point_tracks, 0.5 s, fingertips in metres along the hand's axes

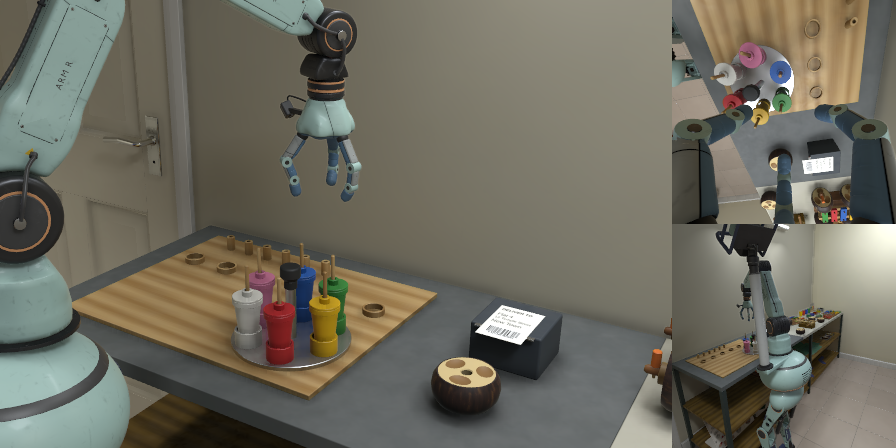R -19 -63 1340, -2 93 36, 96 -9 28, 79, tips 0 -48 146, 41 24 147, -41 24 147. Base. Camera 683, 1 -94 -35
0: (324.6, 114.0, 1.297)
1: (294.7, 187.2, 1.326)
2: (351.9, 182.8, 1.354)
3 thumb: (0.000, -0.048, 0.146)
4 index: (0.041, 0.024, 0.147)
5 middle: (-0.041, 0.024, 0.147)
base: (0.000, 0.000, 0.000)

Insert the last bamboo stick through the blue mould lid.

0: (361.2, 116.3, 1.259)
1: (330.7, 192.0, 1.289)
2: (389.1, 186.5, 1.315)
3 thumb: (0.000, -0.048, 0.147)
